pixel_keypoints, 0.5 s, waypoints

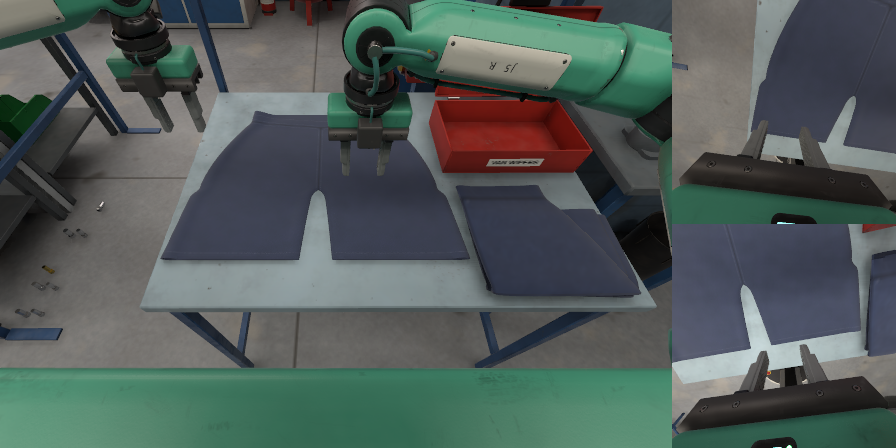R 45 -95 512, 1 57 82, 100 0 0, 46. L -265 -174 539, 0 58 82, 100 0 0, 46. Base. Head 0 55. Camera 569, 0 -57 -82

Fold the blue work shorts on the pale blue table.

R455457499443527499484527500 L369257753404341713373341713 B500500500
